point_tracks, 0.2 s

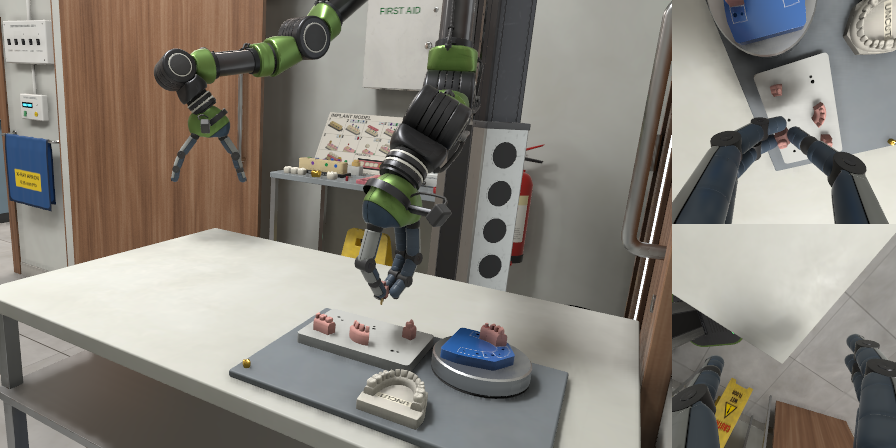R -287 -111 1188, -6 97 23, -97 0 -22, 126, tips 0 -75 146, 12 74 147, -12 74 147. L 69 85 719, -5 97 23, -77 11 -63, 5, tips 0 12 146, 12 -6 146, -12 -13 147. Base. Camera 334, 6 -97 -23
0: (208.0, 120.2, 1.160)
1: (240.8, 174.8, 1.205)
2: (174.4, 173.3, 1.172)
3: (0.000, -0.075, 0.146)
4: (0.012, 0.074, 0.147)
5: (-0.012, 0.074, 0.147)
10: (392.1, 198.7, 0.690)
11: (378.9, 286.4, 0.711)
12: (391.7, 283.1, 0.726)
13: (0.000, 0.012, 0.146)
14: (0.012, -0.006, 0.146)
15: (-0.012, -0.013, 0.147)
base: (0.000, 0.000, 0.000)

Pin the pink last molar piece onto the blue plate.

0: (208.0, 120.3, 1.160)
1: (240.7, 174.9, 1.204)
2: (174.3, 173.4, 1.172)
10: (404.4, 190.6, 0.682)
11: (390.0, 278.4, 0.707)
12: (404.0, 278.0, 0.711)
13: (0.000, 0.009, 0.144)
14: (0.012, -0.006, 0.145)
15: (-0.012, -0.008, 0.146)
